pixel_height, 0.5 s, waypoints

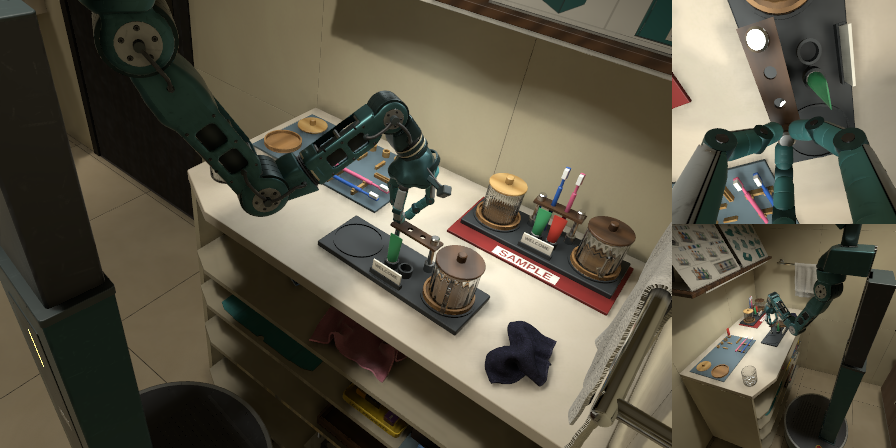R 198 705 911, -2 100 2, -100 -1 -3, 10, tips 0 -10 151, 13 7 151, -13 7 151. Base. Camera 821, 5 63 77, 100 -8 0

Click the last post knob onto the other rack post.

R401213114500500500512t500523485i466484472m535485473 B500500500
